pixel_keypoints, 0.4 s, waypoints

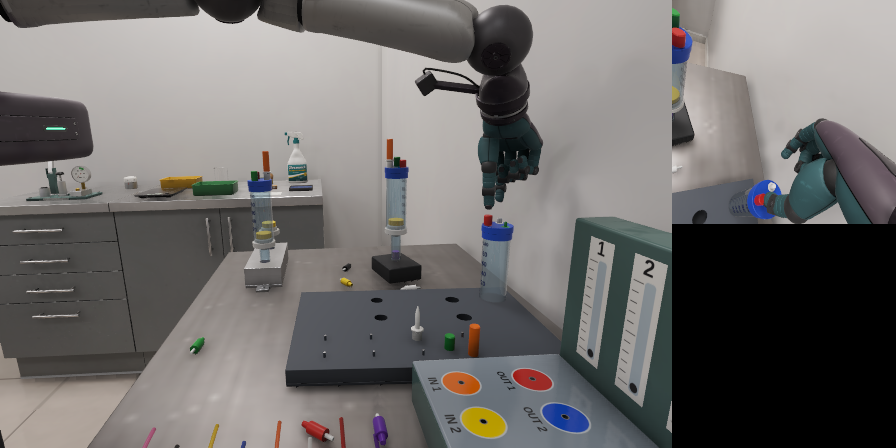R 250 -43 616, 2 97 24, 59 -20 78, 29, tips 15 16 125, 15 77 125, 6 44 74, -10 40 66, -21 39 59. Base. Camera 290, -3 -97 -23

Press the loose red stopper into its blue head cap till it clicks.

R663344509653464509661457508t500500500i500500500m500500500r500500500l500500499
